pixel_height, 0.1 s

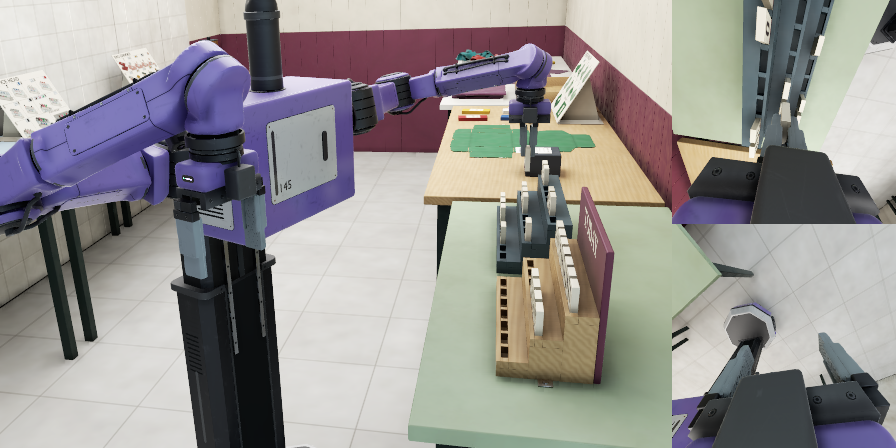R -149 318 786, 0 100 0, -58 0 -81, 94. L 452 422 1631, 1 100 1, -98 1 22, 11. Base. Camera 648, -1 34 94, 100 4 0

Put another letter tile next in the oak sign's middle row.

R226251330 L527162214499500501489 B500500500
